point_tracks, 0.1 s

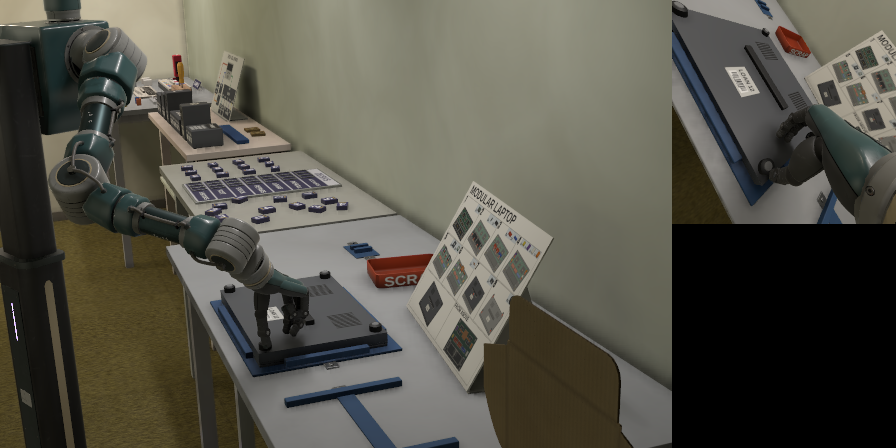R -97 192 1683, 7 96 29, 66 -26 71, 48, tips 10 6 124, 24 68 125, 6 69 125, -10 40 66, -22 39 59. Base. Camera 704, -4 -96 -28
0: (274.4, 267.4, 1.648)
1: (266.8, 337.5, 1.659)
2: (293.4, 324.5, 1.707)
3: (0.010, 0.006, 0.124)
4: (0.024, 0.068, 0.125)
5: (0.006, 0.069, 0.125)
6: (-0.010, 0.040, 0.066)
7: (-0.022, 0.039, 0.059)
base: (0.000, 0.000, 0.000)

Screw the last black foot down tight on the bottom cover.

0: (271.2, 274.5, 1.630)
1: (268.9, 342.5, 1.652)
2: (285.7, 333.9, 1.681)
3: (0.028, 0.033, 0.123)
5: (0.006, 0.068, 0.125)
6: (-0.010, 0.040, 0.065)
7: (-0.021, 0.039, 0.059)
base: (0.000, 0.000, 0.002)
